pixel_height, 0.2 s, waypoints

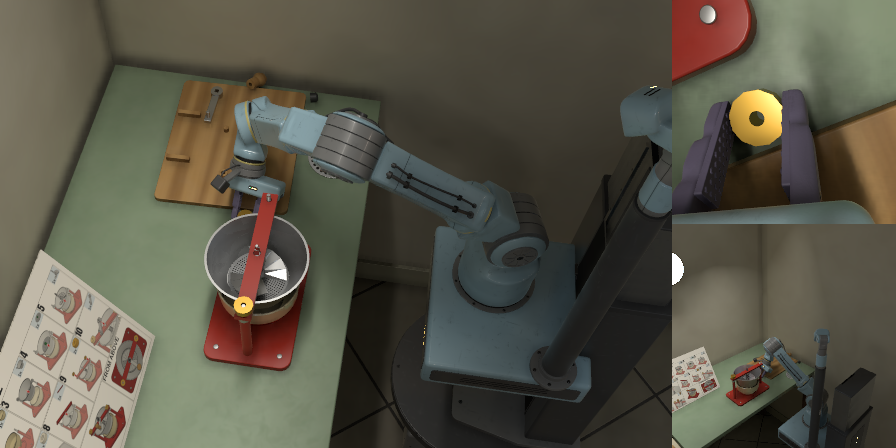R -128 1456 973, -19 82 -54, -94 0 34, 30. Base. Camera 1473, 4 84 55, 100 -4 0

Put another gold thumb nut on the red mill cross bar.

R237211021500500500470
